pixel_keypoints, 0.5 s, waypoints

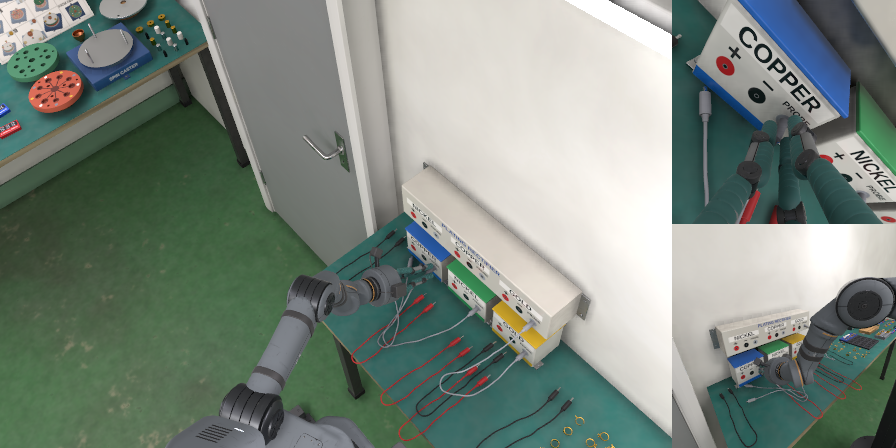R 249 129 1983, 78 -19 60, 27 -76 -59, 16. Base. Camera 2564, -14 -58 -80

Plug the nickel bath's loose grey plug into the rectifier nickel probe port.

R555584497585577498590559496 B500500500
